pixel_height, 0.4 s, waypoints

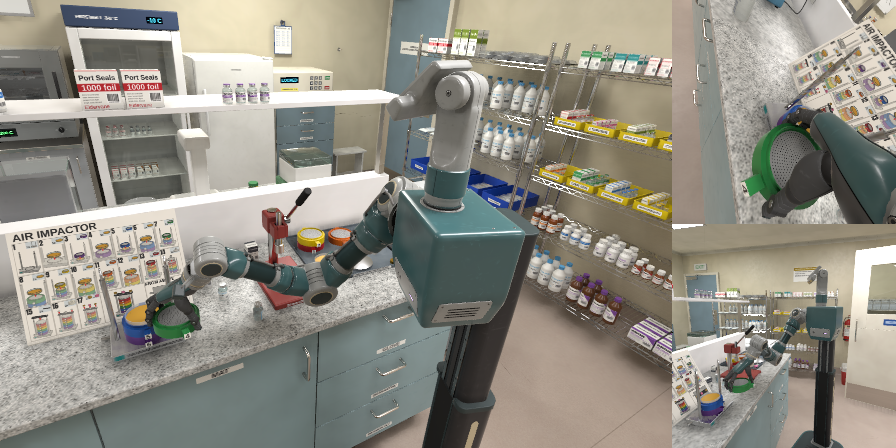R -355 660 740, 3 100 -1, -98 3 21, 96, tips 10 -3 125, 32 109 119, 4 117 116, -21 112 116, -31 122 88. Base. Camera 789, 2 45 89, 100 -5 0

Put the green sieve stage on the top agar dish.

R141318140500518500490t499508501i500498501m500497501r499496501l502500500 B500500500
